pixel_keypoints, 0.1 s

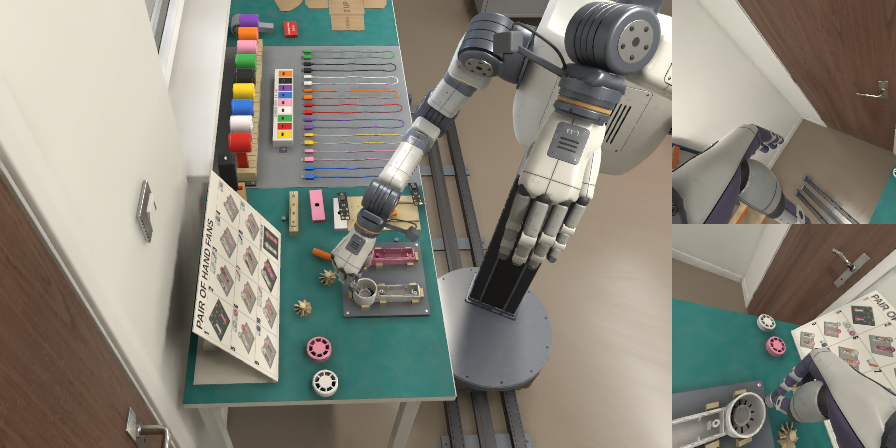R 42 133 1449, -3 60 80, -61 62 -49, 0, tips 15 41 125, 16 55 126, 6 44 69, -10 41 61, -21 40 55. L 228 -9 744, -2 60 80, 41 -72 55, 96, tips 15 12 123, 21 -106 124, 4 -106 125, -13 -107 122, -28 -104 102. Base. Camera 1342, 2 -60 -80

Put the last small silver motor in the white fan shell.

R531538506530574507523585504t500505499i501495499m500500500r500500500l500499500 B500500500
